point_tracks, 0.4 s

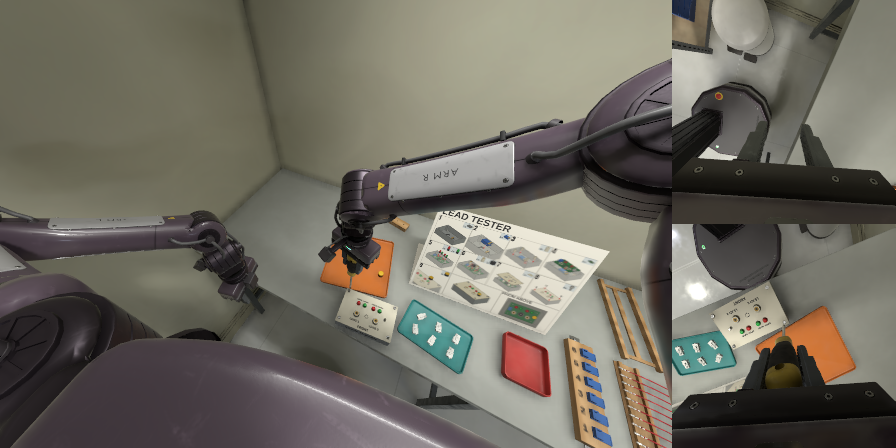R 45 108 597, 0 64 77, -74 -52 43, 33. L -259 205 674, 0 63 77, 23 -75 62, 42. Base. Head 20 50. Camera 755, 0 -64 -77
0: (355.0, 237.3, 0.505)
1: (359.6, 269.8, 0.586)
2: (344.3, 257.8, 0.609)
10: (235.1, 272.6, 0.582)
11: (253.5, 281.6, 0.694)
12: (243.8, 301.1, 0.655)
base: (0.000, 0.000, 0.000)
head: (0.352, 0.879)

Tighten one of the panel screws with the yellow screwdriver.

0: (354.5, 239.1, 0.512)
1: (353.5, 267.6, 0.600)
2: (348.4, 262.4, 0.610)
10: (235.0, 272.6, 0.582)
11: (253.5, 281.6, 0.694)
12: (243.8, 301.1, 0.655)
